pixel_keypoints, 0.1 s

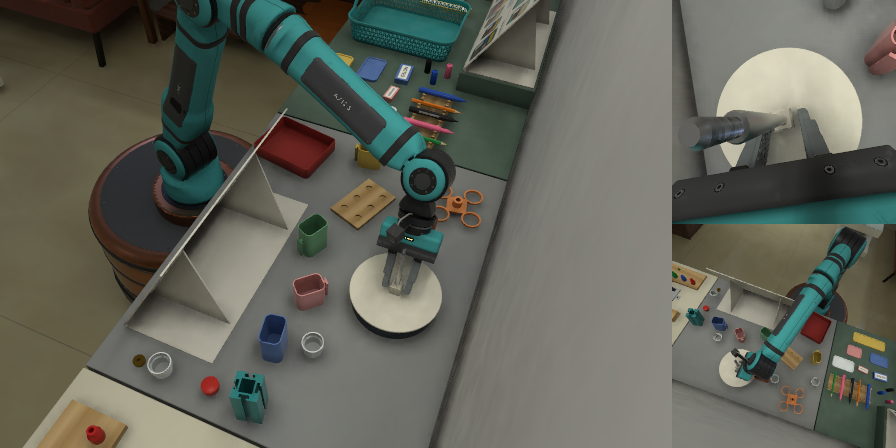R 119 114 1040, -20 90 40, -93 -31 22, 34. Base. Camera 932, 3 -63 -78

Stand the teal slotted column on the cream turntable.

R580483489577574489551560489 B500500500
